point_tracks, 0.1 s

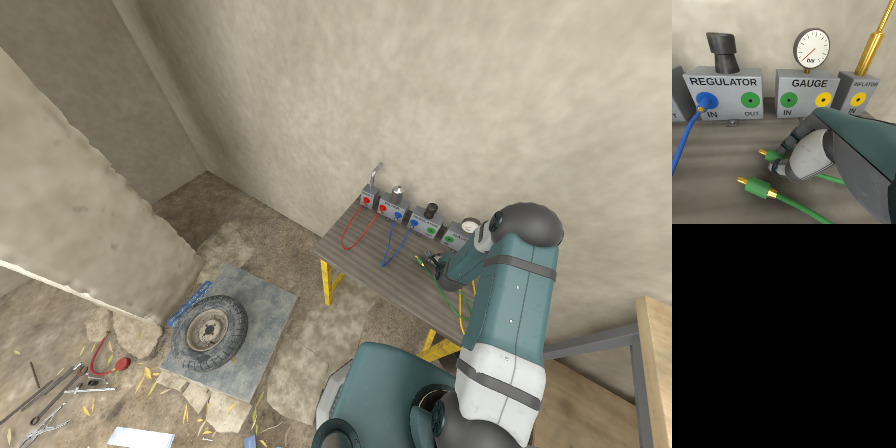R 399 144 945, -28 10 95, 89 -36 30, 2, tips 16 34 124, 16 59 126, 6 44 64. Base. Camera 855, 0 -61 -79
0: (451.8, 258.7, 0.831)
1: (427.6, 258.1, 0.942)
2: (431.7, 256.0, 0.949)
3: (0.016, 0.034, 0.124)
4: (0.016, 0.059, 0.126)
5: (0.006, 0.044, 0.064)
base: (0.000, 0.000, 0.000)

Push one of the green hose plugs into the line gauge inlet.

0: (457.8, 257.7, 0.818)
1: (431.4, 254.2, 0.928)
2: (435.2, 253.3, 0.934)
3: (0.017, 0.046, 0.120)
4: (0.018, 0.045, 0.121)
5: (0.006, 0.045, 0.063)
